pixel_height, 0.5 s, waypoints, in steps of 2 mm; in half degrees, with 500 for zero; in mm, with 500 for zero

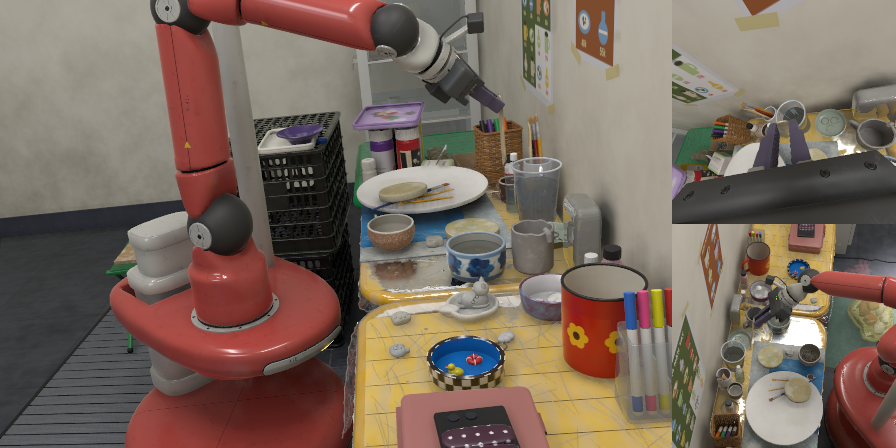R 228 264 1131, 70 63 33, 19 28 -94, 15. Camera 1010, -5 37 93, 99 12 0

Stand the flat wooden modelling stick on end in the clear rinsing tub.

R511085381472477486485
